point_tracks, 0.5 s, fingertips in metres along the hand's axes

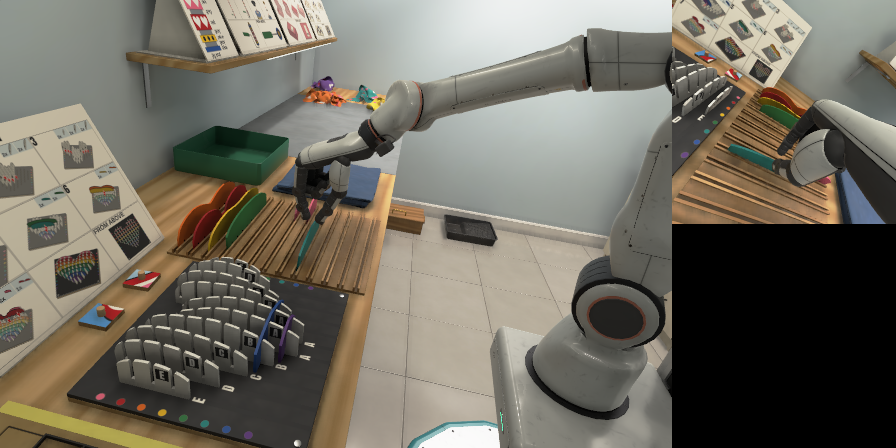R -47 -22 873, -20 86 47, -94 -29 15, 0, tips 21 51 177, 23 82 178, 9 61 105, -14 57 94, -31 55 85. Base. Camera 1302, 12 -88 -46
0: (323.1, 159.1, 0.817)
1: (317.1, 213.8, 0.872)
2: (308.2, 211.0, 0.874)
3 thumb: (0.021, 0.051, 0.177)
4 index: (0.023, 0.082, 0.178)
5 middle: (0.009, 0.061, 0.105)
6 ring: (-0.014, 0.057, 0.094)
7 little: (-0.031, 0.055, 0.085)
base: (0.000, 0.000, 0.000)

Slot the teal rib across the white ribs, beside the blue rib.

0: (322.8, 162.1, 0.816)
1: (316.9, 216.4, 0.872)
2: (308.0, 213.7, 0.875)
4 index: (0.023, 0.081, 0.178)
7 little: (-0.031, 0.056, 0.084)
